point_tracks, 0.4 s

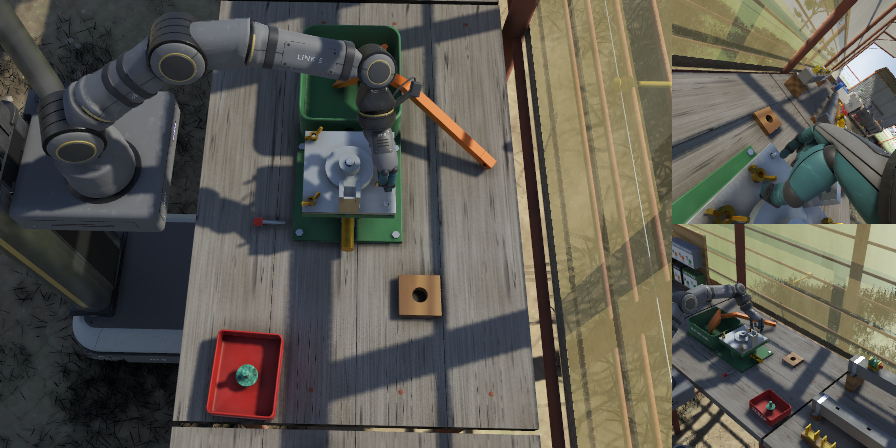R 89 -91 1211, 0 39 92, 14 91 -39, 25, tips 13 13 104, 13 65 105, 5 37 62. Base. Camera 1224, 0 -39 -92
0: (388.3, 141.0, 1.101)
1: (381.2, 163.3, 1.220)
2: (385.3, 184.9, 1.203)
3: (0.013, 0.013, 0.104)
4: (0.013, 0.065, 0.105)
5: (0.005, 0.037, 0.062)
base: (0.000, 0.000, 0.000)

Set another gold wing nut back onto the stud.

0: (389.2, 143.0, 1.108)
1: (382.5, 165.1, 1.227)
2: (386.6, 186.4, 1.209)
